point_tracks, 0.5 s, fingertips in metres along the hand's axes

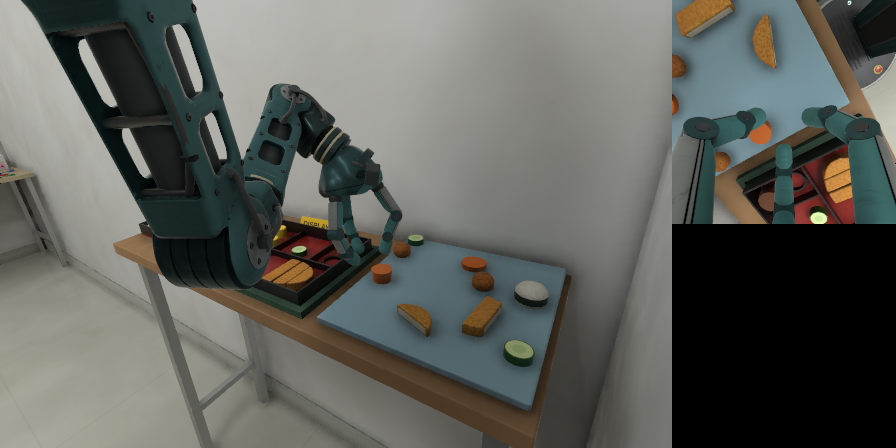R 46 39 554, 23 95 21, -95 18 24, 42, tips 0 -30 153, 26 15 153, -25 15 153. Base. Camera 345, -9 -92 -38
0: (347.1, 173.6, 0.529)
1: (383.3, 244.2, 0.547)
2: (345.3, 250.6, 0.562)
3 thumb: (0.000, -0.030, 0.153)
4 index: (0.026, 0.015, 0.153)
5 middle: (-0.025, 0.015, 0.153)
base: (0.000, 0.000, 0.000)

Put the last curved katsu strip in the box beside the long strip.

0: (457.2, 192.6, 0.454)
1: (479.1, 278.9, 0.476)
2: (435.2, 269.4, 0.514)
4 index: (0.026, 0.014, 0.153)
5 middle: (-0.025, 0.014, 0.153)
